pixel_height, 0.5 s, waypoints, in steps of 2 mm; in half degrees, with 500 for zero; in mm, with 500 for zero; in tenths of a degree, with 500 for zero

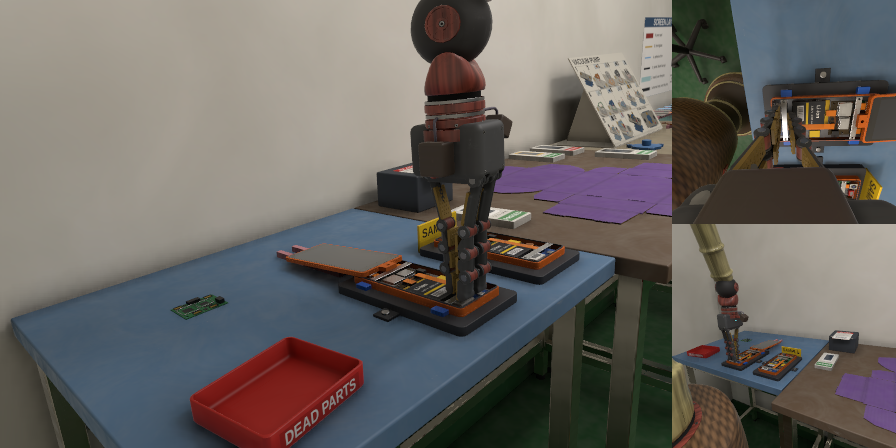R 128 244 572, 2 100 -4, -68 4 73, 11. Base. Camera 1088, -2 28 96, 100 8 0

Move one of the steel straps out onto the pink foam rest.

R461282419501500499500 B500500500
